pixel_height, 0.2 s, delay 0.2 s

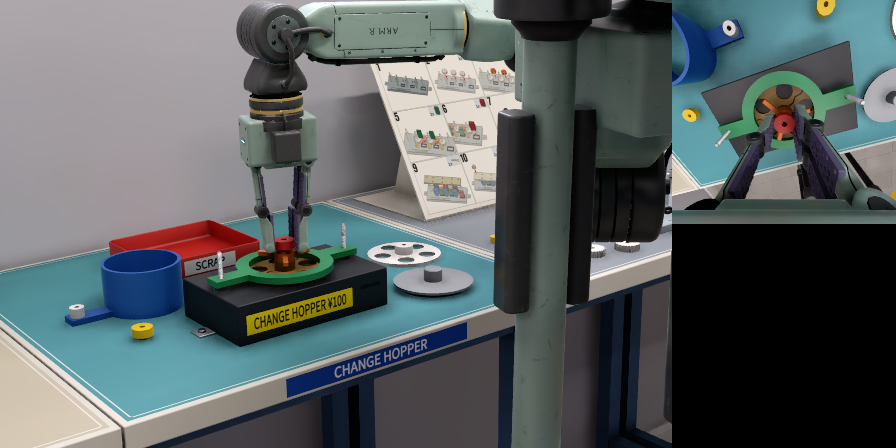R -77 380 1280, 0 100 0, 95 0 30, 23. Base. Camera 479, -1 28 96, 100 3 0

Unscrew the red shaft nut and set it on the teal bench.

R282234098500388500477
